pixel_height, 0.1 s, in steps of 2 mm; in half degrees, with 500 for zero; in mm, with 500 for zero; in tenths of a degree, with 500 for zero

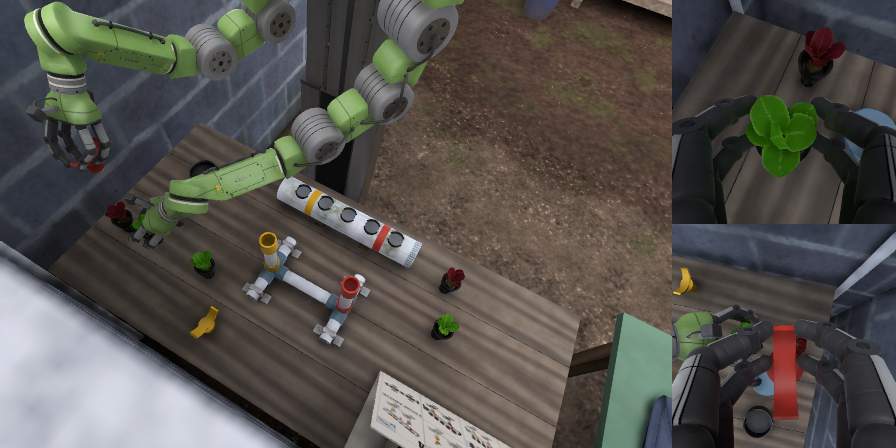R -487 690 517, -13 88 -45, -96 0 28, 15, tips 18 -15 146, 18 16 146, -18 20 147, -18 -20 146. L -415 901 472, -64 76 9, 14 0 99, 45, tips 18 31 146, 18 -30 146, -18 -31 147, -18 31 147. Base. Camera 1825, 7 87 49, 100 -8 0

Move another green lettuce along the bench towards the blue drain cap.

R080159567500500500485t500532482i499455467m499449462r499549465 L147229454500500501499t500500500i500500500m500508499r500492499 B500500500
